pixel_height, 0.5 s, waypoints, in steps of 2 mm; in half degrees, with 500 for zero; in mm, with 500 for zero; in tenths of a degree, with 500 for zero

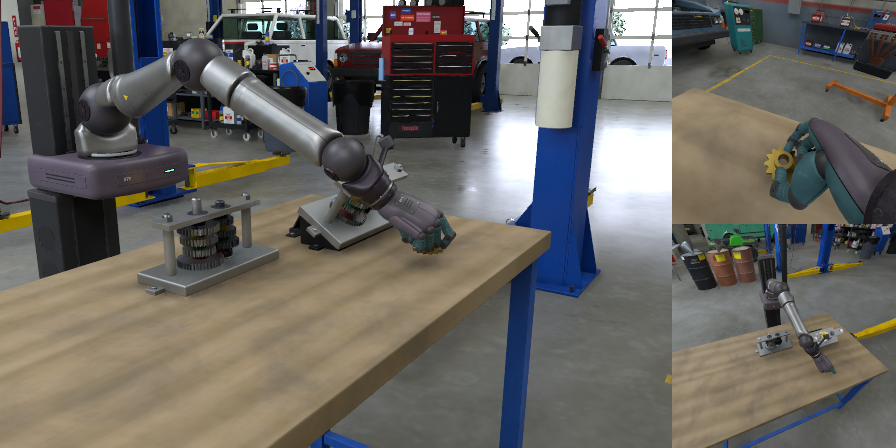R 172 366 1157, 26 87 42, 85 0 -52, 13, tips 18 27 107, 18 65 108, 6 45 62, -11 43 56, -22 42 50. Base. Camera 1256, 0 27 96, 100 0 0

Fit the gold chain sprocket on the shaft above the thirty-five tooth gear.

R343206488500569500487t501519491i504481490m500500500r500500500l500500500 B500500500
